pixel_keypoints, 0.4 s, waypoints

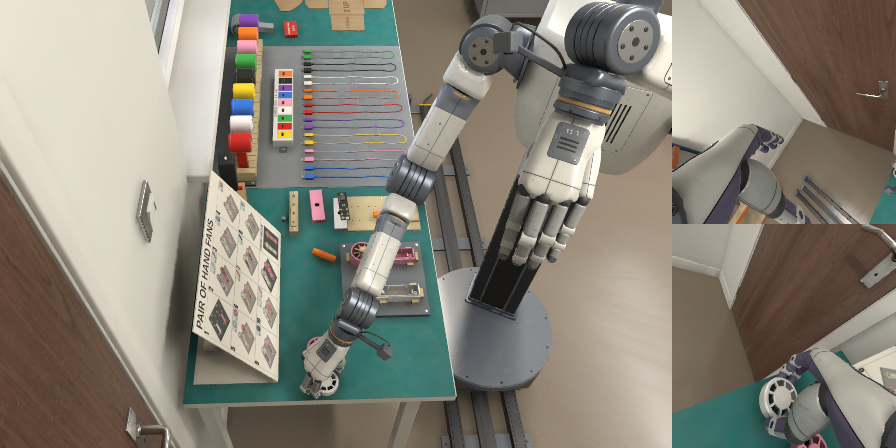R -23 357 1379, -2 60 80, -74 53 -41, 50, tips 15 13 125, 24 77 125, 5 78 125, -10 40 59, -21 40 53. L 228 -9 743, -2 60 80, 41 -72 55, 96, tips 15 12 123, 21 -106 124, 4 -106 125, -13 -107 122, -28 -104 102. Base. Camera 1342, 2 -60 -80

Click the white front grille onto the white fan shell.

R496665487504690486485713490t505549483i497472492m500475491r500501499l500501498 L715385500 B500500500
